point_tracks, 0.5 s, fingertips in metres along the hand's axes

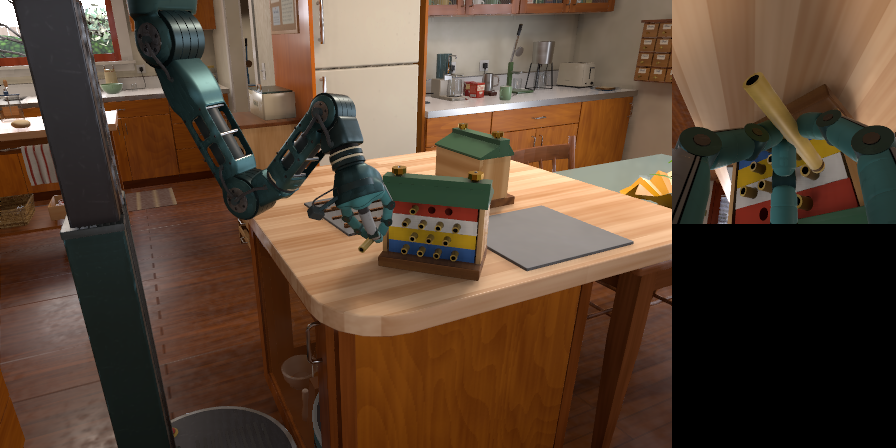R 79 18 918, 36 73 58, -4 -61 79, 9, tips 0 -10 150, 17 10 153, -8 4 150. Base. Camera 1377, -3 -93 -37
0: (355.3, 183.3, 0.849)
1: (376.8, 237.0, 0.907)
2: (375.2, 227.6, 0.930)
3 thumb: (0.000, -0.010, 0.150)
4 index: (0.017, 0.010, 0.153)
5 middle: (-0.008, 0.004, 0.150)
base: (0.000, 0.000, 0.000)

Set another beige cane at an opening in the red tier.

0: (422.3, 164.2, 0.835)
1: (426.0, 223.9, 0.893)
2: (422.8, 218.2, 0.910)
3 thumb: (0.000, -0.004, 0.147)
4 index: (-0.002, -0.001, 0.142)
5 middle: (0.002, 0.000, 0.144)
